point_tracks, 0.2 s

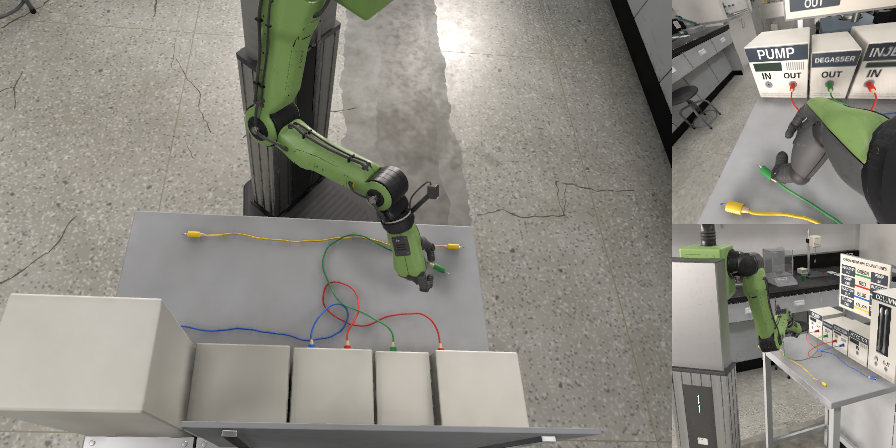R 202 96 1042, 55 35 76, -12 93 -34, 14, tips 17 26 106, 17 68 108, 7 44 74, -10 40 66. Base. Camera 1008, 9 -46 -88
0: (405.8, 251.0, 0.950)
1: (431.4, 260.6, 1.047)
2: (430.6, 276.4, 1.036)
3: (0.017, 0.026, 0.106)
4: (0.017, 0.068, 0.108)
5: (0.007, 0.044, 0.074)
6: (-0.010, 0.040, 0.066)
base: (0.000, 0.000, 0.000)

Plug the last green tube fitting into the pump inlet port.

0: (405.9, 247.2, 0.968)
1: (427.9, 256.4, 1.069)
2: (428.7, 271.8, 1.056)
